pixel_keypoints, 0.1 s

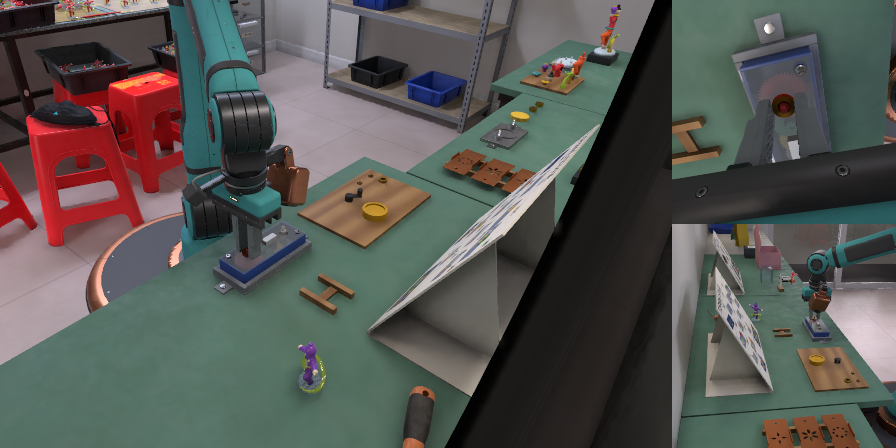R -148 39 834, -6 82 57, -79 -39 48, 20. Camera 570, 6 -82 -57

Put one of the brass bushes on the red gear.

R409443502416538508408531497
